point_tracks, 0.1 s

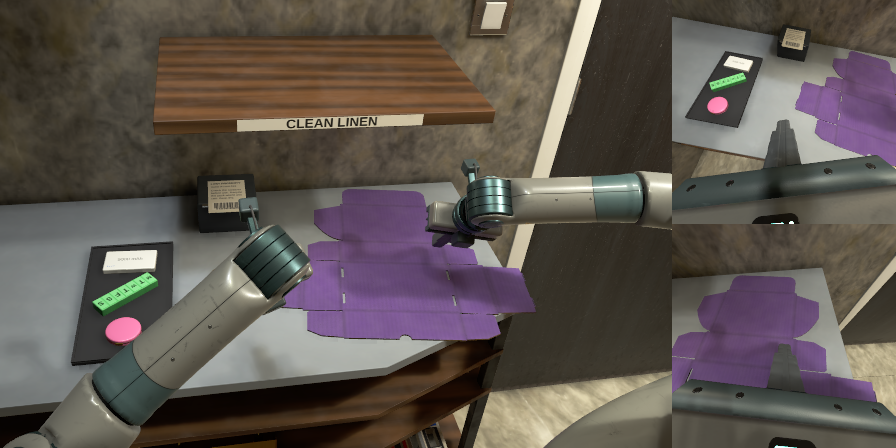R 206 32 1301, -17 26 95, 98 14 14, 0. L -130 106 997, -21 24 95, 89 -36 29, 0. Base. Camera 827, 6 -81 -59
0: (458.9, 223.3, 1.187)
1: (433.0, 238.3, 1.300)
2: (442.6, 239.7, 1.303)
10: (258.4, 280.3, 0.884)
11: (256.4, 289.9, 1.000)
12: (244.3, 295.0, 0.995)
base: (0.000, 0.000, 0.000)

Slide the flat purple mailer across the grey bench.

0: (458.8, 223.3, 1.187)
1: (432.9, 238.3, 1.299)
2: (442.5, 239.7, 1.302)
10: (274.2, 290.1, 0.912)
11: (266.5, 295.4, 1.029)
12: (254.4, 299.0, 1.023)
